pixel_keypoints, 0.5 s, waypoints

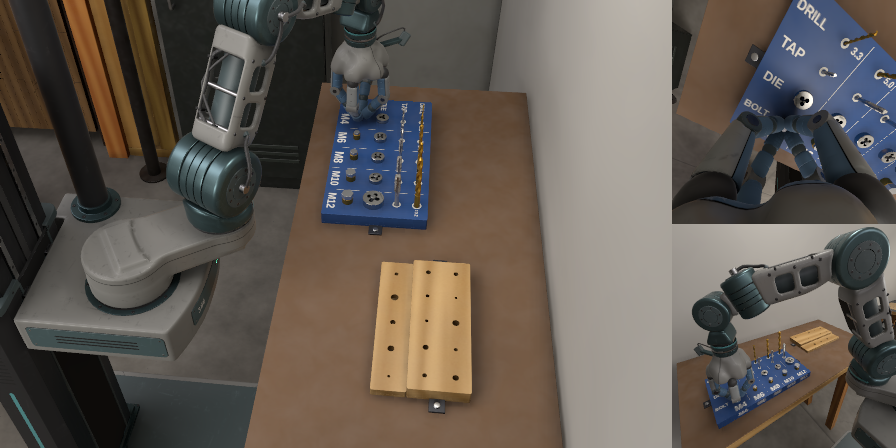R 47 -228 1534, 2 70 71, -31 68 -67, 5, tips 0 -11 158, 13 0 158, 0 13 158, -13 0 158. Base. Camera 980, -2 -70 -71

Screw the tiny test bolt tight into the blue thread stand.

R523252500525321503521338497t500492500i505500500m500505500r495500500 B500500500
